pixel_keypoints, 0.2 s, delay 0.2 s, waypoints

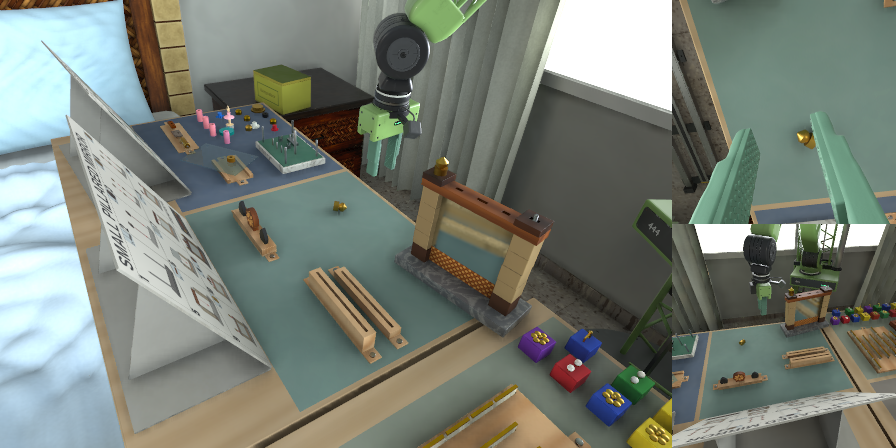R 89 -108 881, -7 78 62, -78 34 -52, 38. Base. Camera 585, 4 -81 -59

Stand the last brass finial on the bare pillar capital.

R527359586523425583513443572 B500500500
